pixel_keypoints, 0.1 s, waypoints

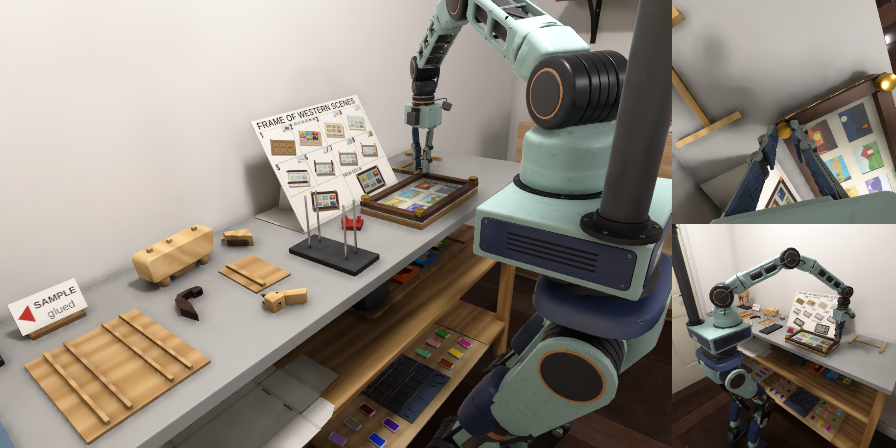R 261 -181 1365, 6 91 41, 60 30 -74, 24. Base. Camera 477, -6 -91 -41

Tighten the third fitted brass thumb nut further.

R585351501584408495584411505 B500500500
